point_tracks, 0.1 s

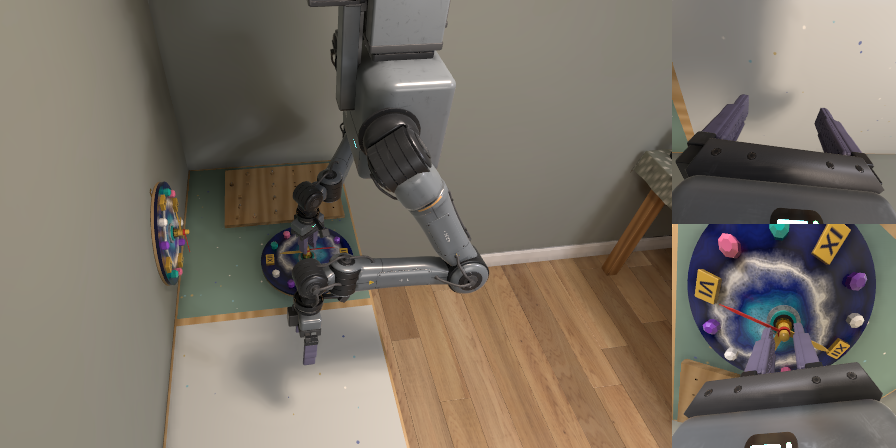R -90 70 1555, -5 71 70, -69 48 -54, 29. L -75 292 1203, -9 83 56, 23 56 -80, 94. Base. Camera 1233, 3 -70 -71
0: (306.9, 217.6, 1.471)
1: (312.1, 241.2, 1.568)
2: (301.1, 249.0, 1.542)
10: (306.9, 306.4, 1.136)
11: (308.5, 360.5, 1.157)
12: (300.2, 325.3, 1.248)
base: (0.000, 0.000, 0.000)

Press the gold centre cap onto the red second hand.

0: (306.8, 216.8, 1.469)
1: (312.1, 240.4, 1.566)
2: (301.0, 248.2, 1.540)
10: (306.9, 306.4, 1.136)
11: (308.5, 360.6, 1.157)
12: (300.2, 325.3, 1.248)
